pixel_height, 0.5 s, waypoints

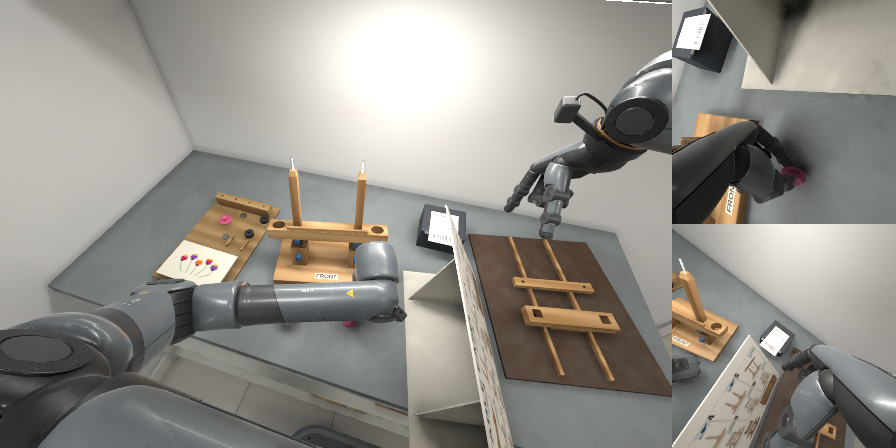R 320 348 318, -21 88 -42, 20 46 87, 70, tips 17 -13 122, 29 103 124, 6 44 75, -13 40 67. L 40 650 284, -52 81 -26, -54 -55 -63, 0, tips 16 -38 123, 25 -58 124, 6 -44 64, -13 -41 57. Base. Head 17 49. Camera 684, 0 75 66, 100 0 0

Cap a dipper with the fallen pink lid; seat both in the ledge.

R529216336500500500499t500500500i501502499m500500500r500500499 L353309059t503493498i499507498m500499499r500498499 B500500500
